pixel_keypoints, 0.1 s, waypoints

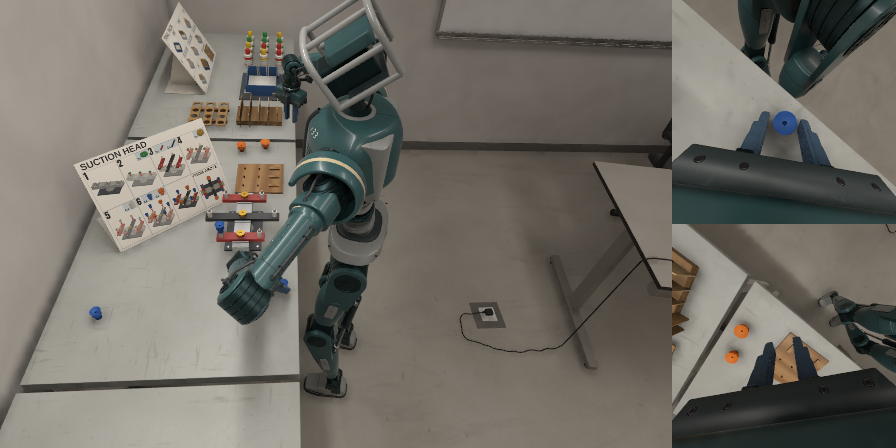R -171 -405 1656, -8 69 72, 83 45 -33, 25. L -164 183 1325, 41 36 84, 56 62 -55, 40. Base. Camera 1970, 7 -69 -72

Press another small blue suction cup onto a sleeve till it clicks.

R455296500450337500459343500 L425573503449595508444582498 B500500500
